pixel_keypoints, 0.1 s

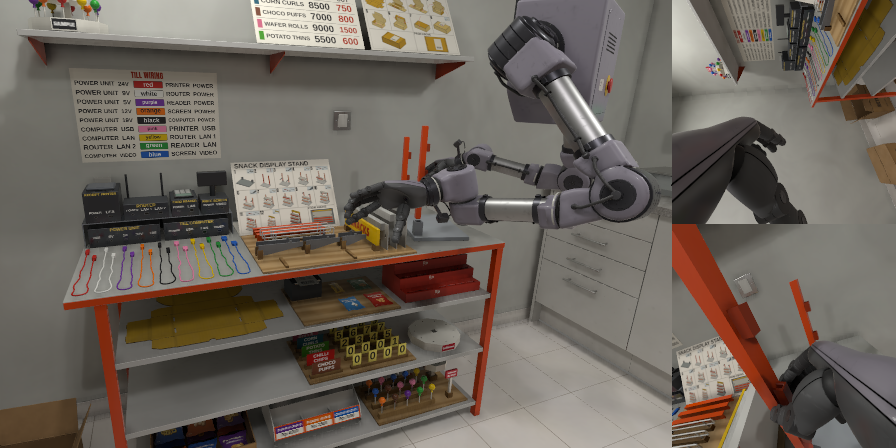R 327 -174 1656, -83 56 3, -15 -26 96, 13, tips 15 31 124, 22 60 125, 5 60 125, -12 43 55, -28 40 51. L 78 7 939, -58 67 -47, 80 38 -46, 96, tips 15 12 123, 26 -105 124, 5 -106 125, -16 -106 122, -40 -102 103. Base. Camera 555, 2 -96 -29

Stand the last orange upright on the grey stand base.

R611408502586435506584434498t506541478i498477490m500478487r500499501l500500500 L563451500 B500500500
